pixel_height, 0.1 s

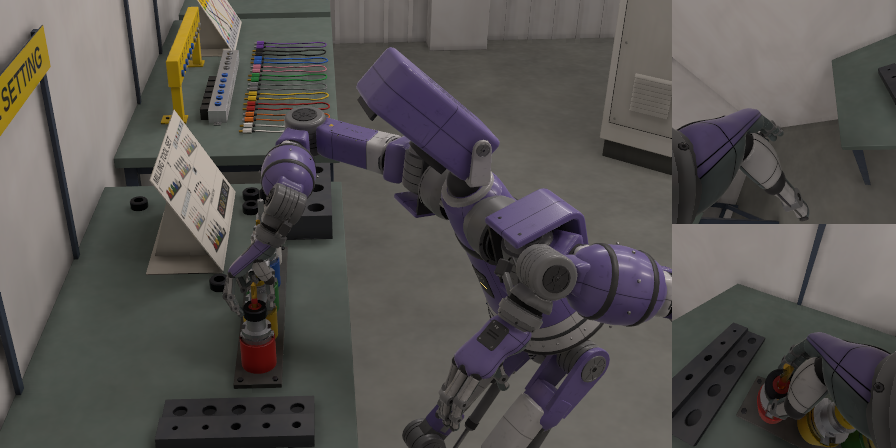R -181 1061 1491, 18 92 -34, -98 17 -6, 44, tips 17 17 125, 24 76 125, 6 77 125, -10 43 56. L 194 895 1017, 0 100 0, 83 0 55, 96, tips 15 12 123, 21 -106 124, 4 -106 125, -13 -107 122. Base. Camera 1217, -1 50 86, 100 1 0

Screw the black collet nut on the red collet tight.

R253305156501513499501t500499500i500501500m500501500r500500500 L473397322 B500500500
